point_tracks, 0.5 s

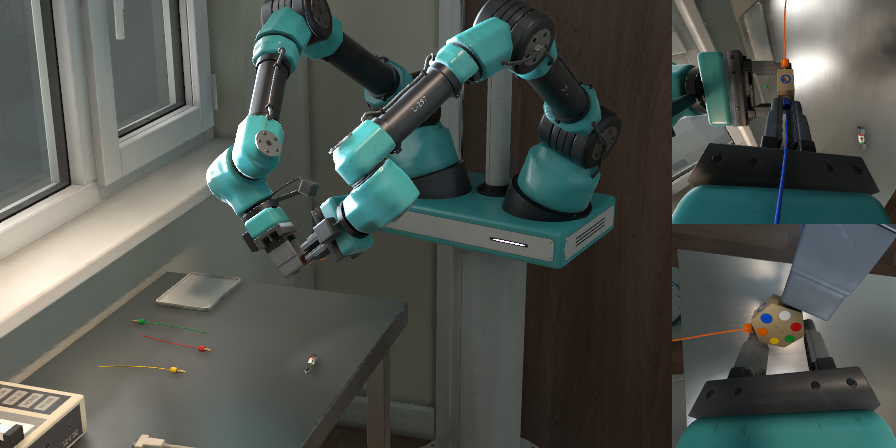R -71 70 1925, 55 83 -8, -19 3 -98, 45. L -35 43 1886, -61 48 63, 42 87 -25, 8. Camera 1611, -2 -94 -34
0: (256.0, 205.9, 1.935)
1: (298.0, 262.8, 1.957)
2: (289.5, 265.1, 1.894)
10: (358.8, 214.0, 1.810)
11: (317.9, 255.8, 1.882)
12: (310.9, 241.0, 1.889)

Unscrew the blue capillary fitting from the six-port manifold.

0: (256.2, 206.0, 1.935)
1: (297.4, 263.1, 1.952)
2: (290.2, 265.1, 1.898)
10: (362.0, 218.3, 1.810)
11: (322.0, 256.2, 1.888)
12: (313.1, 248.7, 1.883)
